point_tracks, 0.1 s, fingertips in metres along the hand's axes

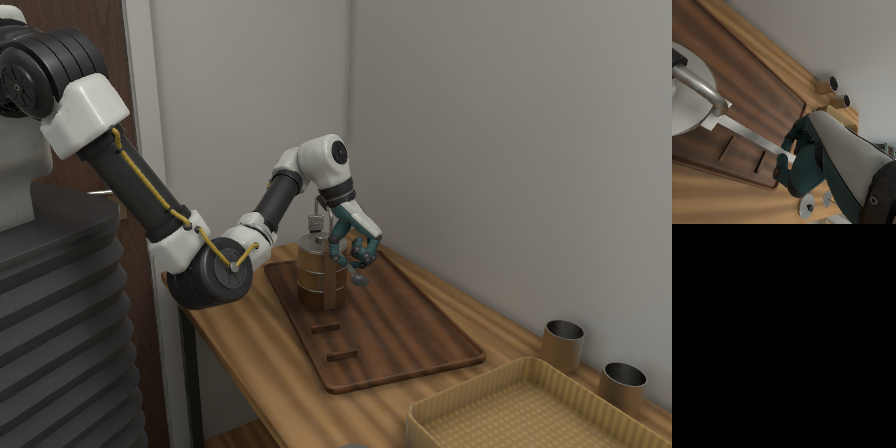R 25 88 1045, -25 96 10, 94 22 27, 0, tips 18 34 107, 19 55 108, 6 44 67, -10 42 59, -21 41 53. Base. Camera 1434, 2 -93 -37
0: (364.1, 208.3, 1.033)
1: (343.0, 267.9, 1.042)
2: (352.7, 269.9, 1.048)
3 thumb: (0.018, 0.034, 0.107)
4 index: (0.019, 0.055, 0.108)
5 middle: (0.006, 0.044, 0.067)
6 ring: (-0.010, 0.042, 0.059)
7 little: (-0.021, 0.041, 0.053)
base: (0.000, 0.000, 0.000)

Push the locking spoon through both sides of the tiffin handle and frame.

0: (362.1, 206.2, 1.041)
1: (340.4, 264.7, 1.054)
2: (350.1, 266.8, 1.059)
3 thumb: (0.019, 0.038, 0.105)
4 index: (0.020, 0.052, 0.107)
6 ring: (-0.010, 0.041, 0.059)
